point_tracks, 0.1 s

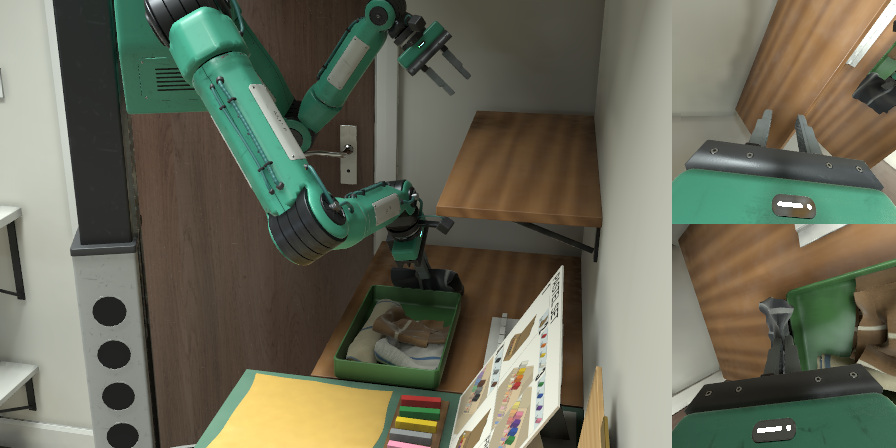R 182 96 1851, 35 69 64, -23 72 -65, 4. L 250 -293 1863, 71 70 8, -70 71 10, 36. Base. Camera 1629, -1 -94 -35
0: (406.0, 230.0, 1.775)
1: (424.7, 265.4, 1.859)
2: (422.8, 274.3, 1.844)
10: (415.0, 39.6, 1.853)
11: (446.4, 90.7, 1.866)
12: (465.7, 71.3, 1.860)
base: (0.000, 0.000, 0.000)

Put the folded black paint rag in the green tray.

0: (404.1, 232.8, 1.759)
1: (422.9, 267.9, 1.845)
2: (421.0, 277.0, 1.829)
